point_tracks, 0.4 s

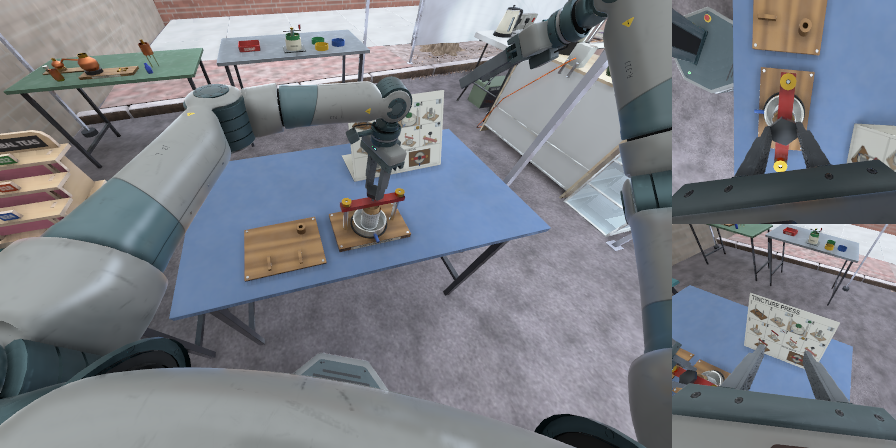R 368 -382 588, -35 -6 93, 87 -40 30, 71. L 116 -103 676, 0 61 79, -46 -70 54, 44. Base. Camera 661, 0 -61 -79
0: (528.1, 46.3, 0.476)
1: (463.1, 80.9, 0.574)
2: (486.6, 73.9, 0.602)
10: (379.7, 155.3, 0.581)
11: (367.7, 182.6, 0.693)
12: (379.5, 195.8, 0.659)
base: (0.000, 0.000, 0.000)

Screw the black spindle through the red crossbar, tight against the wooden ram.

0: (527.9, 46.3, 0.476)
1: (463.0, 80.9, 0.574)
2: (486.5, 73.9, 0.602)
10: (379.7, 155.1, 0.581)
11: (365.8, 180.6, 0.699)
12: (381.5, 197.8, 0.654)
